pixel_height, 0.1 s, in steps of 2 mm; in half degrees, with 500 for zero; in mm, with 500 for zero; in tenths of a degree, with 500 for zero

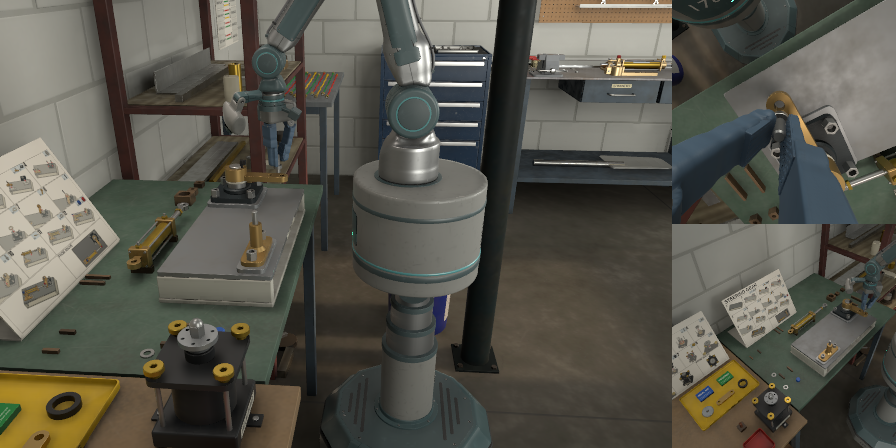R -157 444 1380, 1 100 0, -76 1 -65, 10. Base. Camera 1441, 0 41 91, 100 0 0

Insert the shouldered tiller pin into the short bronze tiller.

R276160498500500500490 B500500500
